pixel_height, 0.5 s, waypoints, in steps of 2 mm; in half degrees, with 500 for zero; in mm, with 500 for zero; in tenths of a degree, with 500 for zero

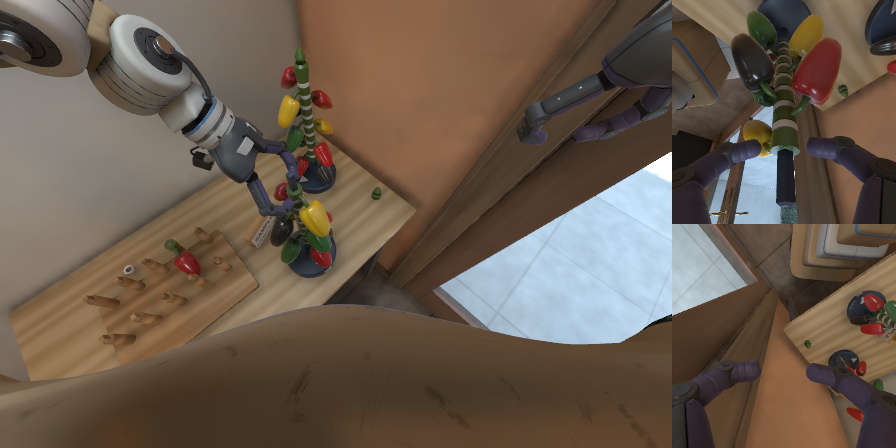R 264 218 223, -1 99 15, -100 0 -9, 39, tips 0 -28 130, 0 27 131. L -71 348 236, 52 86 -4, 5 1 100, 40, tips 0 28 130, 0 -28 131. Base. Camera 1436, 0 89 45, 100 0 0

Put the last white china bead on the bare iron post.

R552140609500500500501t500500500i500501500 L234196540501511513499t500500500i500500500 B500500500
